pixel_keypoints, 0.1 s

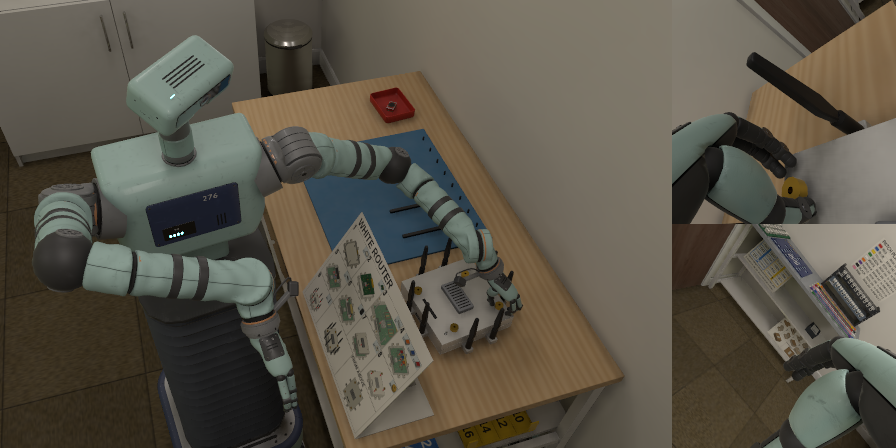R -97 279 1166, -2 67 74, 40 69 -61, 81, tips 13 -10 103, 18 89 104, 3 90 105. L 409 206 1631, 4 59 80, -84 -42 35, 30, tips 13 -18 104, 18 -61 106, 4 -61 106. Base. Camera 1405, 2 -67 -74

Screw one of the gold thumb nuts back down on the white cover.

R442679500435698500455768500 L675585500655615501676631499t500501500i500500500m500500500 B500500500
